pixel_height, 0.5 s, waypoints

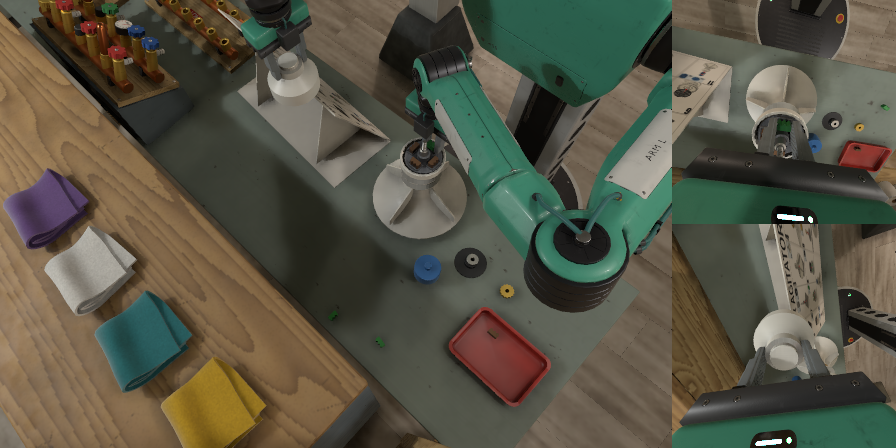R -169 713 634, 1 100 0, 78 -1 63, 51. L 101 849 528, 1 100 0, 71 -1 -70, 21. Camera 1076, -10 92 39, 99 11 0

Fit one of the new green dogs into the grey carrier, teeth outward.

R288062363500500500490 L432143221500500500479
